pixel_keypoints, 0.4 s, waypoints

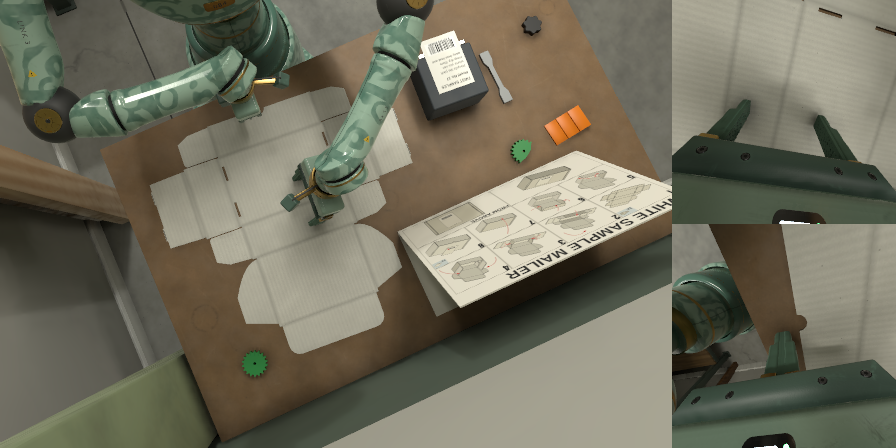R -190 -260 1066, -4 -2 100, 35 94 4, 0. L -61 -51 1043, -34 21 92, -34 -94 8, 89. Base. Camera 1051, 1 -9 -100

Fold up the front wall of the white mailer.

R405308498410318498415336498 L488440516461424514480501515 B500500500
